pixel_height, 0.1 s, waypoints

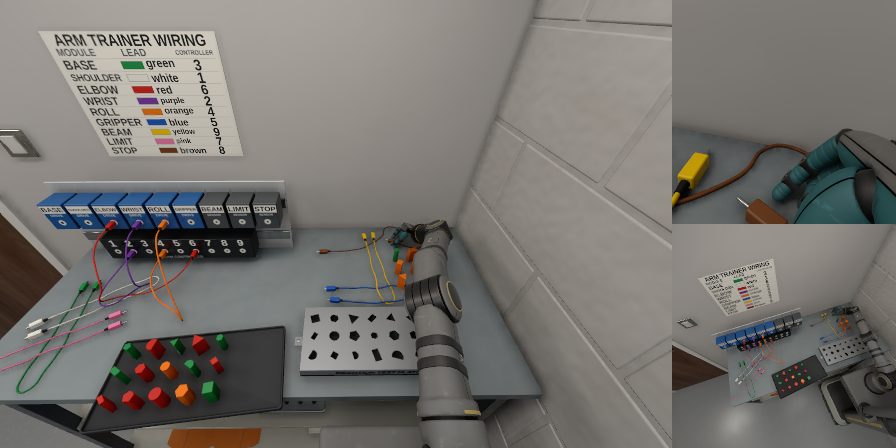R 209 654 708, -56 82 14, 24 0 97, 14, tips 13 21 104, 13 58 106, 6 37 61. Base. Camera 667, 0 63 77, 100 0 0

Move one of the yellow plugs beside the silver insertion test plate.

R392228062522515522499t500499500m500500501 B500500500
